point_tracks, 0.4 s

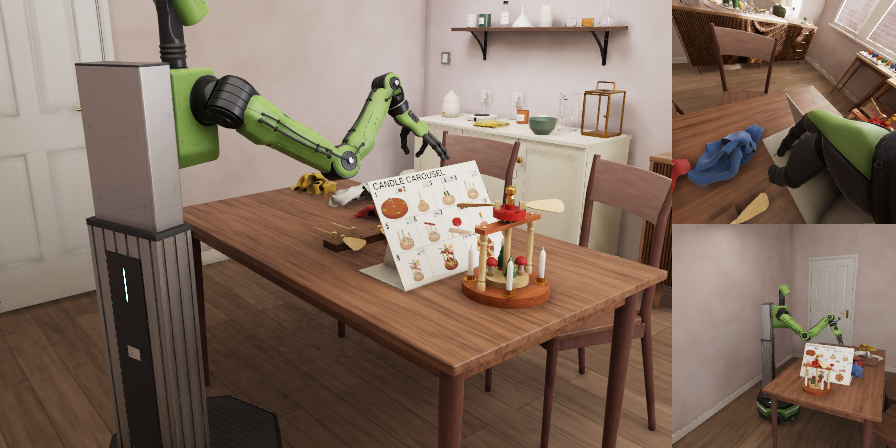R 229 -214 1952, -10 83 55, 95 25 -21, 62, tips 23 31 123, 21 64 125, 4 153 102, -18 144 98. Base. Camera 672, -2 -95 -30
0: (417.7, 115.0, 1.886)
1: (397.9, 148.7, 1.960)
2: (424.5, 154.9, 1.943)
3: (0.023, 0.031, 0.123)
4: (0.021, 0.064, 0.125)
5: (0.004, 0.153, 0.102)
6: (-0.018, 0.144, 0.098)
base: (0.000, 0.000, 0.000)

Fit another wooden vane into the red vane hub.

0: (399.1, 126.9, 1.932)
1: (377.5, 161.6, 1.985)
2: (403.8, 166.3, 1.988)
4: (0.022, 0.064, 0.125)
5: (0.004, 0.154, 0.101)
6: (-0.018, 0.145, 0.098)
